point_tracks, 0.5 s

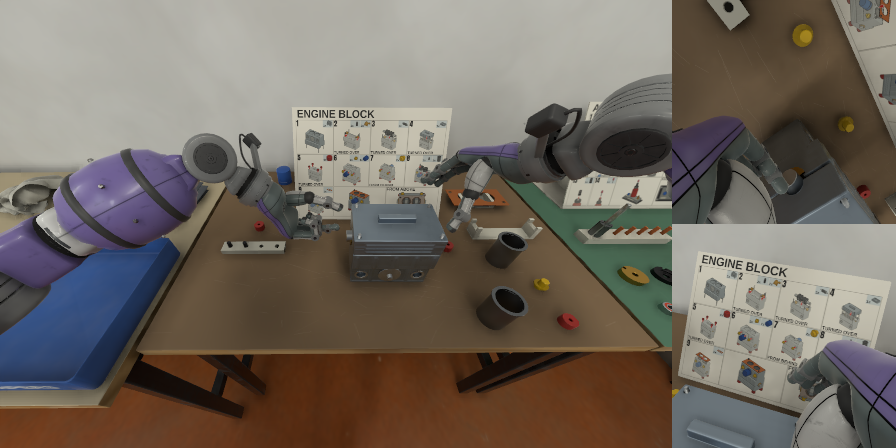R 182 -43 400, -46 64 62, 1 -69 72, 96, tips 15 -21 118, 21 112 122, 4 116 120, -12 116 116. L -4 -13 431, 99 9 8, 12 -72 -68, 21, tips 15 -22 124, 15 -73 125, 6 -43 73, -10 -41 65. Base. Head 0 45. Camera 1264, 0 -71 -71
0: (497.7, 141.1, 0.326)
1: (448.2, 221.3, 0.358)
2: (427.3, 181.1, 0.442)
3: (0.015, -0.021, 0.118)
4: (0.021, 0.112, 0.122)
5: (0.004, 0.116, 0.120)
6: (-0.012, 0.116, 0.116)
10: (269.7, 210.5, 0.422)
11: (334.3, 208.2, 0.417)
12: (331.8, 223.9, 0.445)
13: (0.015, -0.022, 0.124)
14: (0.015, -0.073, 0.125)
15: (0.006, -0.043, 0.073)
16: (-0.010, -0.041, 0.065)
base: (0.000, 0.000, 0.000)
head: (0.000, 0.785)

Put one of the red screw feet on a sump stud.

0: (495.3, 141.9, 0.325)
1: (446.7, 222.7, 0.358)
2: (426.2, 182.2, 0.442)
4: (0.021, 0.116, 0.119)
5: (0.004, 0.115, 0.120)
10: (259.5, 205.6, 0.419)
11: (324.6, 206.3, 0.416)
12: (321.9, 222.0, 0.444)
14: (0.015, -0.072, 0.125)
15: (0.006, -0.044, 0.074)
head: (0.000, 0.783)
